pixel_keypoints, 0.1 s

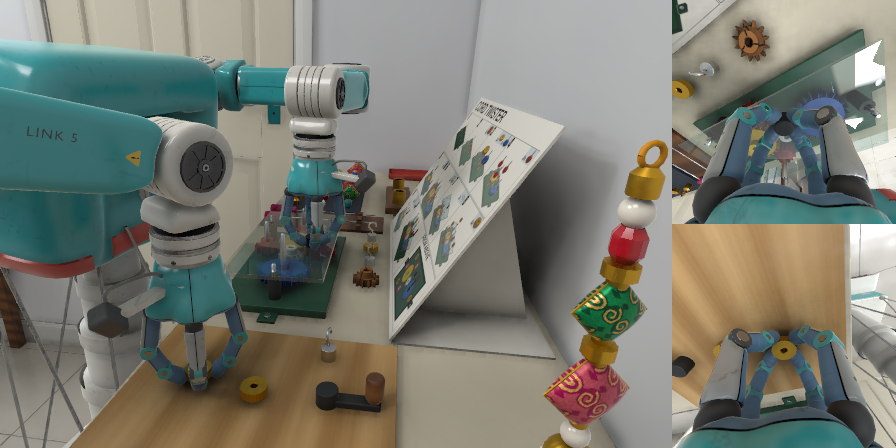R -139 147 441, -3 94 34, -33 -33 88, 19, tips 0 -16 121, 16 0 122, 0 17 122, -16 0 122. L -34 23 663, -3 94 34, 17 34 -92, 14, tips 0 13 121, 13 0 121, 0 -14 121, -15 0 121. Base. Camera 314, 3 -94 -34

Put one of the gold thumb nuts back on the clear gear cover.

R352554500363727515361704486t500525483i464500471m500465472r537500470 L478407502477527512476519492t498475483i468498475m496539458r539499457 B500500500
